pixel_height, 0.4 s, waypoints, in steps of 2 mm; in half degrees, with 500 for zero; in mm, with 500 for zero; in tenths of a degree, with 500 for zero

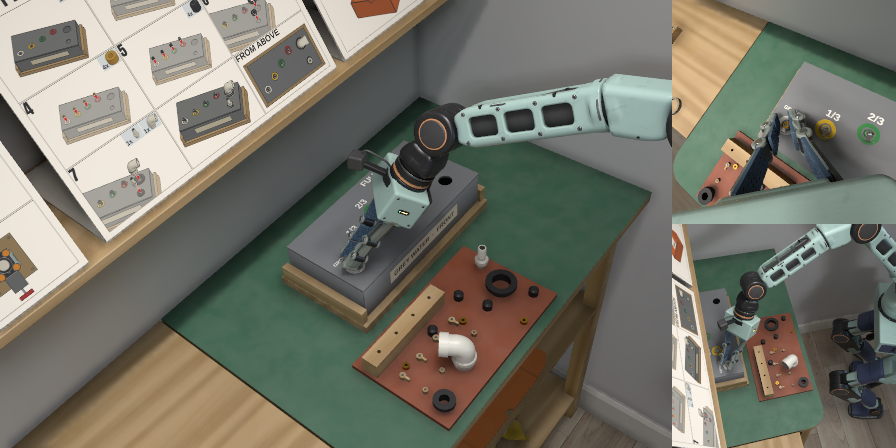R -63 947 852, -53 85 -4, -8 0 100, 17. Base. Camera 1871, -7 71 70, 100 10 0

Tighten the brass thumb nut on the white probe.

R352253461500528500483 B500500500
